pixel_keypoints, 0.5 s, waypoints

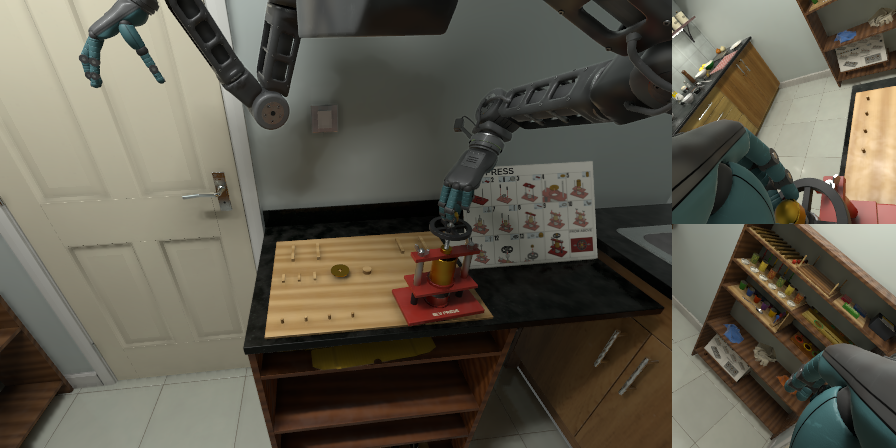R -425 -296 632, 2 86 52, -94 19 -28, 96, tips 15 -12 123, 21 106 124, 4 106 125, -13 107 122. L 253 -23 670, 2 86 52, 70 -38 61, 18, tips 14 -29 124, 24 -62 125, 6 -63 125, -10 -43 56. Base. Camera 1465, -2 -86 -51

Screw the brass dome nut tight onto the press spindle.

R269177499 L625409507617485499612490513t501485496i499509497m501507498 B500500500
